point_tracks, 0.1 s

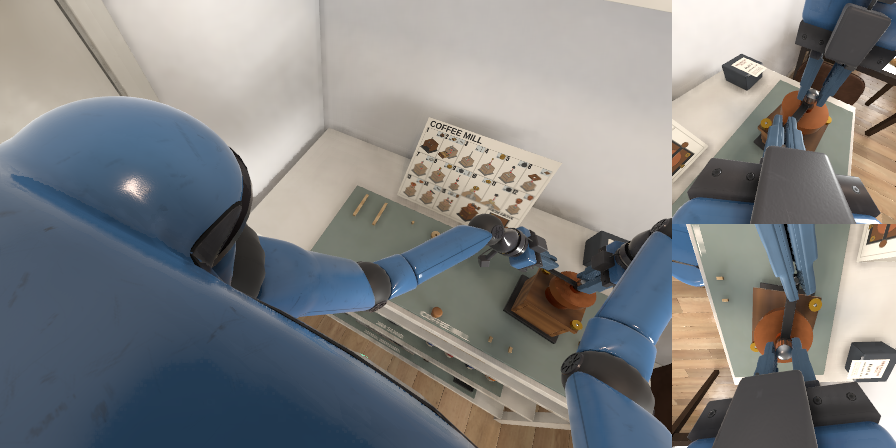R 608 142 692, -1 53 85, 36 -79 50, 24. L 543 98 726, 88 38 29, -18 82 -54, 7. Base. Camera 882, 0 -54 -84
0: (629.5, 261.1, 0.590)
1: (586.3, 289.8, 0.681)
2: (584.9, 273.8, 0.703)
10: (515.3, 244.6, 0.691)
11: (549.4, 266.2, 0.718)
12: (547.0, 256.8, 0.733)
base: (0.000, 0.000, 0.000)

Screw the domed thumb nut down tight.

0: (629.0, 261.4, 0.590)
1: (582.1, 286.4, 0.686)
2: (588.8, 277.1, 0.699)
10: (515.3, 244.6, 0.691)
11: (549.1, 265.0, 0.720)
12: (547.3, 258.0, 0.731)
